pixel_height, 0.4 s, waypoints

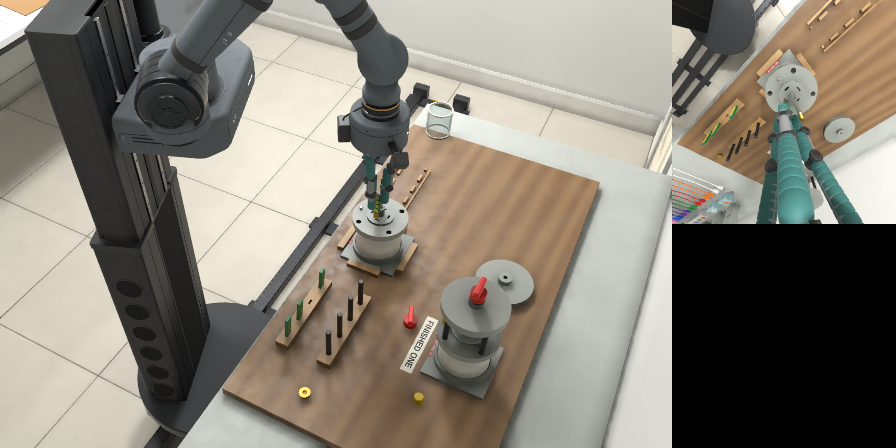R 74 884 924, 0 100 0, 46 0 89, 17. Base. Camera 1070, 0 72 70, 100 0 0

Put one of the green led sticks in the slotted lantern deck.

R376197185500500500496 B500500500
